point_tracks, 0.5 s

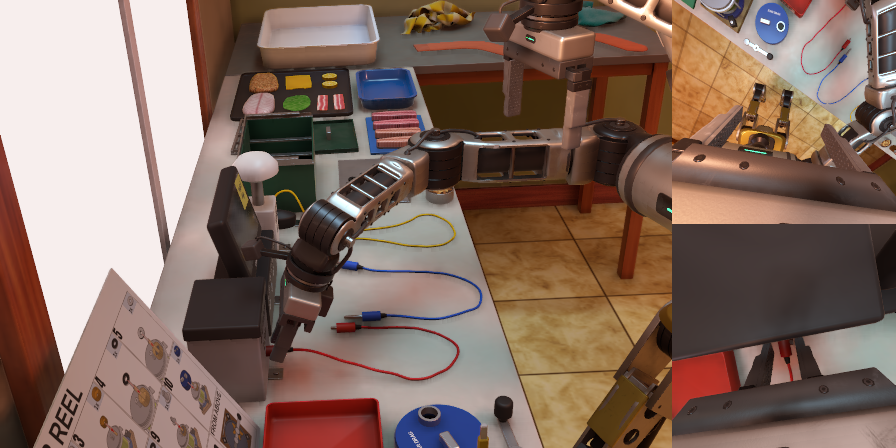R -84 178 1158, -34 83 44, -4 -48 88, 30. L 251 -126 969, 4 87 49, -39 -43 81, 110. Base. Camera 769, -4 -87 -49
0: (304.4, 278.7, 1.105)
1: (277.6, 354.7, 1.136)
2: (278.4, 333.6, 1.180)
10: (548.1, 23.2, 0.911)
11: (509.4, 104.0, 1.022)
12: (573.1, 138.8, 0.917)
base: (0.000, 0.000, 0.000)

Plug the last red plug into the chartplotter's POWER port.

0: (325.7, 255.3, 1.101)
1: (296.6, 331.8, 1.132)
2: (296.9, 311.4, 1.176)
10: (548.2, 23.1, 0.911)
11: (509.4, 104.0, 1.022)
12: (573.2, 138.7, 0.917)
